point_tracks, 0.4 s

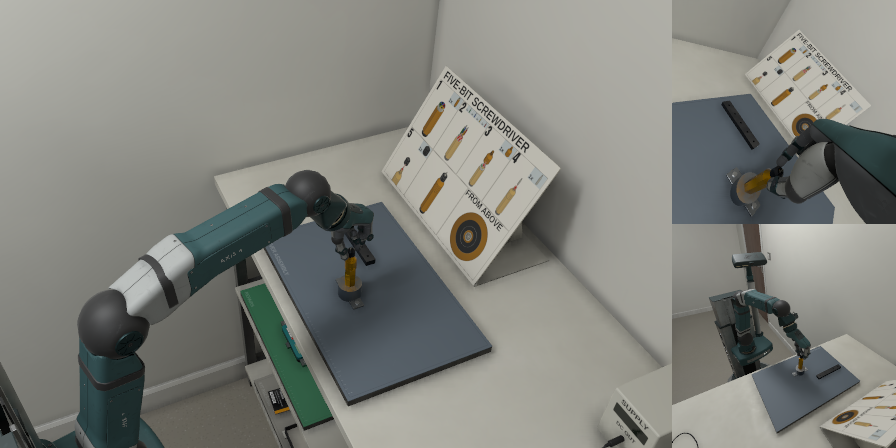R 29 49 1332, -1 74 67, 77 -42 48, 9, tips 14 31 125, 17 65 126, 7 45 70. Camera 1068, 1 -74 -67
0: (352.2, 200.3, 1.252)
1: (344.6, 251.9, 1.325)
2: (356.1, 245.2, 1.339)
3: (0.014, 0.031, 0.125)
4: (0.017, 0.065, 0.126)
5: (0.007, 0.045, 0.070)

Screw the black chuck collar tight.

0: (352.2, 200.4, 1.252)
1: (346.4, 250.9, 1.328)
2: (354.4, 246.3, 1.337)
3: (0.007, 0.042, 0.124)
4: (0.025, 0.054, 0.124)
5: (0.007, 0.045, 0.069)
